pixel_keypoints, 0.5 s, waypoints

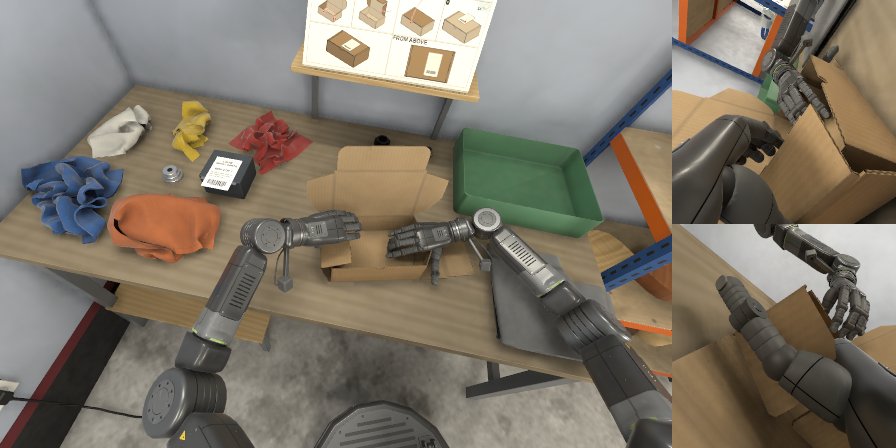R 188 79 858, -60 35 72, -78 -2 -63, 27, tips 114 58 42, 22 106 124, 1 93 124, -13 87 121, -32 102 104. L 4 33 767, 23 9 97, -95 21 21, 88, tips 14 7 124, 21 -95 125, 4 -97 125, -13 -96 122, -28 -96 106. Base. Camera 734, 6 -55 -83

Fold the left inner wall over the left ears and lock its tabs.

R599525512569544507560545513t499506491i501501499m507502503r500500500l500501499 L482513498487524499523505479t501494500i500500500m500501500r500500500l500500500 B500500500
